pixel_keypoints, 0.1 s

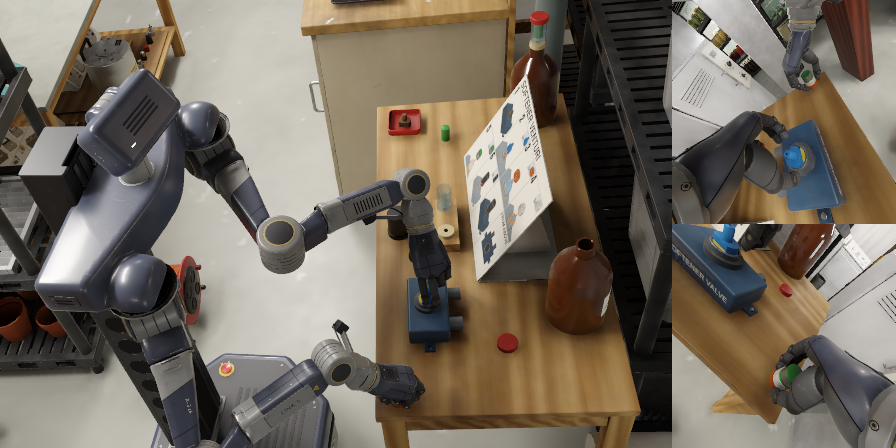R 130 359 1614, 13 66 74, 97 -22 3, 27, tips 15 24 124, 24 66 126, 6 67 125, -10 43 56, -22 42 51. L 195 139 1689, 17 67 72, -17 -70 69, 53, tips 15 -13 125, 24 -81 125, 6 -82 125, -10 -40 63, -21 -39 59. Base. Camera 1462, -13 -67 -74

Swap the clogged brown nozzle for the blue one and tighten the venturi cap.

R557707497554756497569750497t501514496i499492498m500494498r500500500l500500500 L582529492582562495593605490t500506500i500495500m500495500r500500501l500501501 B500500500
